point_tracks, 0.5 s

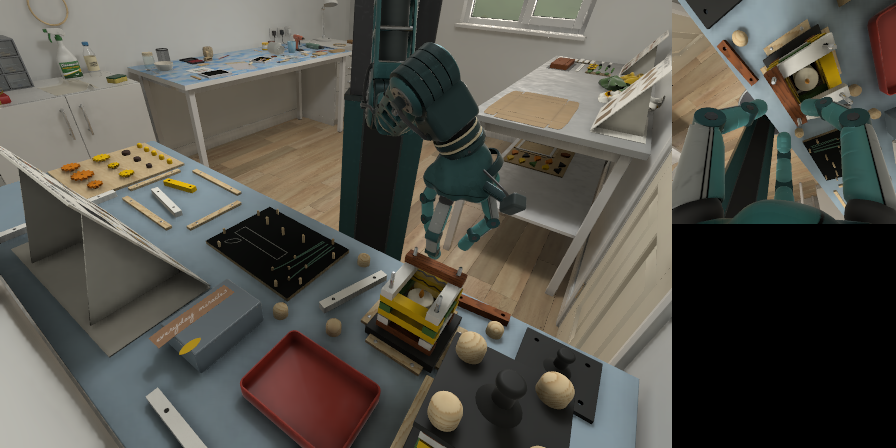R 168 25 541, -3 81 58, -99 -10 9, 45, tips 0 -31 152, 27 16 153, -26 15 152. Base. Camera 501, 3 -81 -58
0: (461.5, 169.5, 0.471)
1: (464.2, 240.9, 0.539)
2: (421.9, 236.7, 0.544)
3: (0.000, -0.031, 0.152)
4: (0.027, 0.016, 0.153)
5: (-0.026, 0.015, 0.152)
base: (0.000, 0.000, 0.000)

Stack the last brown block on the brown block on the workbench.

0: (460.3, 174.2, 0.475)
1: (463.0, 244.6, 0.543)
2: (420.7, 240.2, 0.548)
4: (0.027, 0.015, 0.153)
